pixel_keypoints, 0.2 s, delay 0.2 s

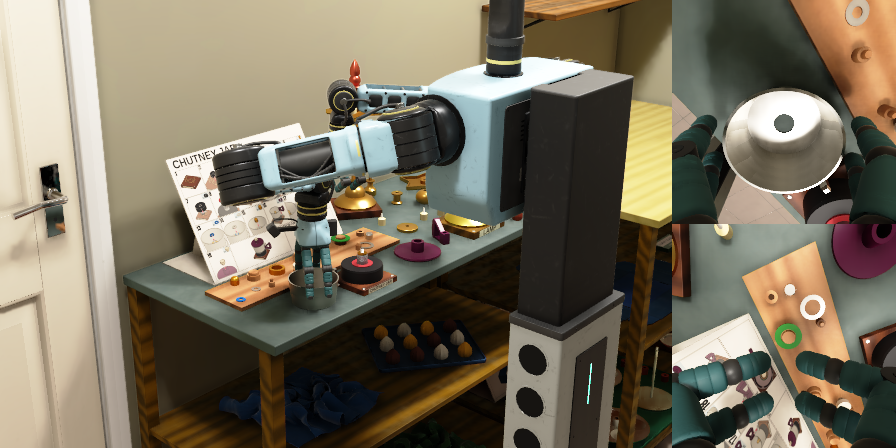R 15 -72 2274, 0 93 36, 41 33 -85, 17, tips 19 -17 109, 19 16 109, -19 16 109, -19 -16 109. L -46 110 2026, 1 93 36, -20 -35 91, 112, tips 18 66 131, 19 -65 131, -19 -66 131, -19 66 131. Base. Camera 887, -1 -93 -36

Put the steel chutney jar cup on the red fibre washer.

R506375500503449499508454501t500501499i500500500m500500500r500500500 L476504502471567502482607502t500500500i500500500m500500500r500500500
